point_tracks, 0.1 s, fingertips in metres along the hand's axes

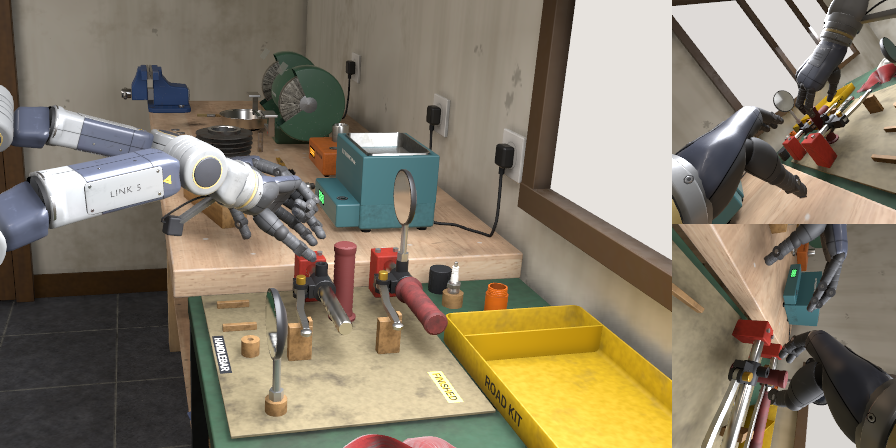R -37 30 1201, 71 67 21, 9 -38 92, 52, tips 15 13 124, 24 80 125, 6 80 125, -10 40 66, -22 39 60. L -115 -17 1338, 58 81 -9, -65 53 55, 96, tips 15 12 123, 21 -106 124, 4 -106 125, -13 -107 122, -28 -104 102. Base. Camera 544, 4 -95 -32
0: (250.8, 187.5, 1.176)
1: (307.0, 253.0, 1.168)
2: (312.9, 233.5, 1.234)
3 thumb: (0.015, 0.013, 0.124)
4 index: (0.024, 0.080, 0.125)
5 middle: (0.006, 0.080, 0.125)
6 ring: (-0.010, 0.040, 0.066)
7 little: (-0.022, 0.039, 0.060)
10: (223.6, 154.7, 1.349)
11: (244.7, 231.3, 1.370)
12: (287.0, 193.4, 1.306)
13 thumb: (0.015, 0.012, 0.123)
14 index: (0.021, -0.106, 0.124)
15 middle: (0.004, -0.106, 0.125)
16 ring: (-0.013, -0.107, 0.122)
17 little: (-0.028, -0.104, 0.102)
base: (0.000, 0.000, 0.000)

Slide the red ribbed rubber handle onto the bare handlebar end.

0: (252.5, 191.1, 1.172)
1: (313.2, 253.0, 1.169)
2: (313.3, 235.3, 1.236)
3 thumb: (0.015, 0.014, 0.124)
7 little: (-0.021, 0.039, 0.060)
10: (223.6, 154.7, 1.349)
11: (244.6, 231.3, 1.370)
12: (287.0, 193.4, 1.306)
